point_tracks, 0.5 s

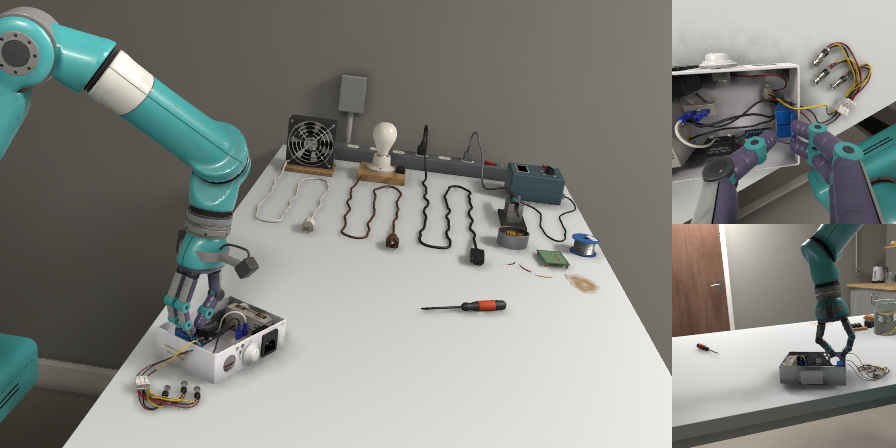R -192 131 1092, -19 96 22, -55 8 -83, 11, tips 0 -13 122, 10 13 123, -10 11 122. Camera 573, 11 -94 -34
0: (205.6, 235.3, 1.066)
1: (199.9, 318.5, 1.105)
2: (183.9, 322.8, 1.080)
3: (0.000, -0.013, 0.122)
4: (0.010, 0.013, 0.123)
5: (-0.010, 0.011, 0.122)

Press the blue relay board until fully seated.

0: (205.8, 224.8, 1.060)
1: (210.8, 306.0, 1.117)
2: (173.4, 315.7, 1.058)
3: (0.000, -0.033, 0.122)
4: (0.010, 0.032, 0.123)
5: (-0.010, 0.040, 0.123)
